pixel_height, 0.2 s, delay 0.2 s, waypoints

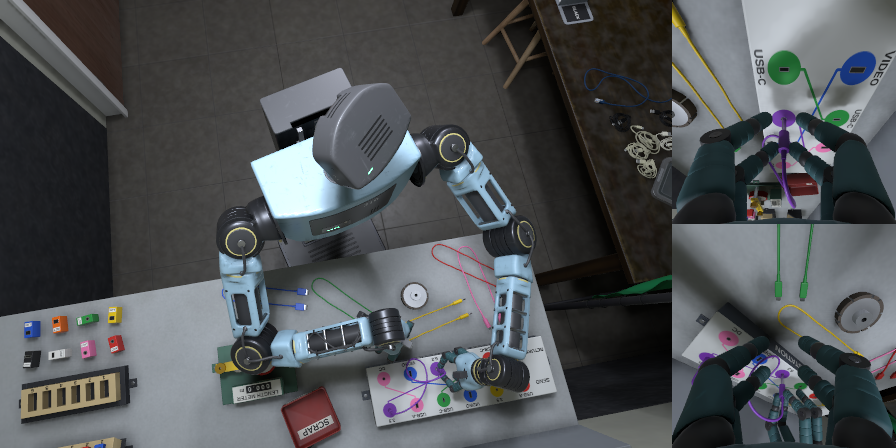R 158 1079 -32, 22 97 -14, 52 0 86, 29, tips 19 -23 131, 19 23 131, -19 23 131, -19 -23 131. L 301 1114 -109, -30 95 -6, 17 -1 -98, 24, tips 19 20 131, 19 -20 131, -19 -12 130, -19 12 130. Base. Camera 1209, 0 97 25, 100 0 0

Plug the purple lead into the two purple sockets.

R395338131500499500501i500500500m500500500r500500500 L448368093501500493501t500501500i500500500m500516492r500484493 B500500500
